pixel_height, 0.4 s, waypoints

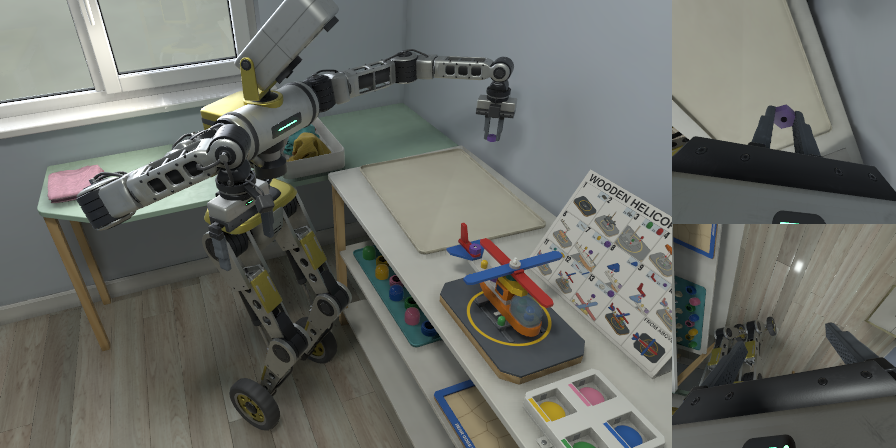R -193 578 779, 0 100 0, -56 0 -83, 110. L 460 700 1479, 0 100 0, 92 0 -39, 25. Base. Camera 917, -2 57 82, 100 4 0

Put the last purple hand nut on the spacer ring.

R247245339 L492134221500497499475 B500500500
